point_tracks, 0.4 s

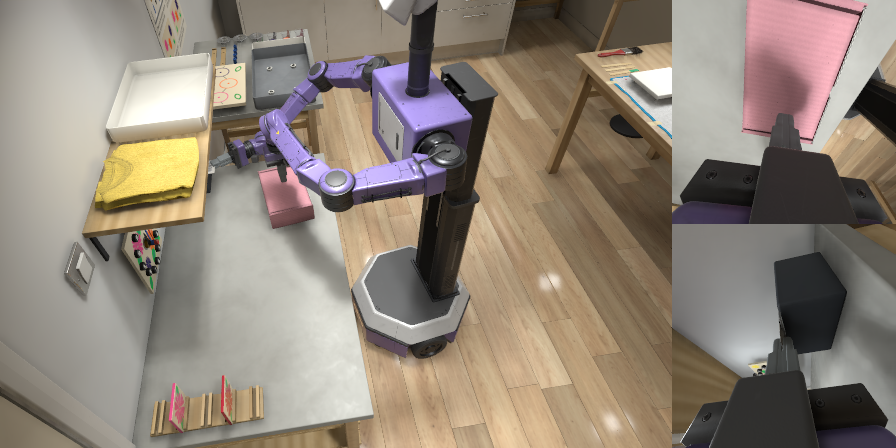R -454 -225 1682, -84 44 -33, 6 67 74, 0. L -177 -157 1503, 3 67 74, 96 -23 17, 0. Base. Camera 1150, -6 -67 -74
0: (242.8, 150.7, 1.721)
1: (213.1, 160.9, 1.674)
2: (214.5, 165.0, 1.689)
10: (277.4, 147.5, 1.414)
11: (284.9, 175.4, 1.505)
12: (279.1, 176.7, 1.501)
base: (0.000, 0.000, 0.000)

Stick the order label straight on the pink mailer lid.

0: (242.0, 147.7, 1.711)
1: (212.0, 157.9, 1.664)
2: (213.4, 162.1, 1.679)
10: (277.4, 147.6, 1.414)
11: (284.9, 175.5, 1.505)
12: (279.1, 176.8, 1.501)
